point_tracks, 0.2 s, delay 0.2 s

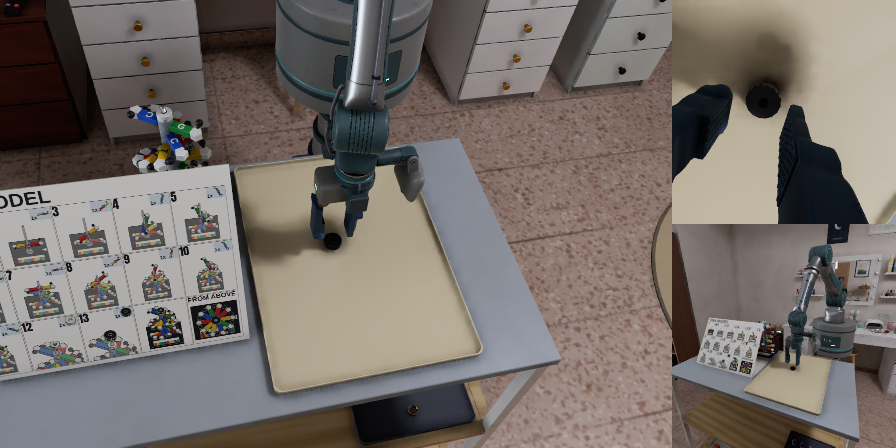R 17 4 1125, -7 58 81, 97 -14 19, 41. Base. Camera 962, 8 -59 -80
0: (351.1, 182.5, 1.028)
1: (327.9, 227.9, 1.119)
2: (361.3, 223.1, 1.131)
base: (0.000, 0.000, 0.000)

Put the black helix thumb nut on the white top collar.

0: (350.3, 183.7, 1.032)
1: (327.2, 229.1, 1.123)
2: (360.5, 224.4, 1.134)
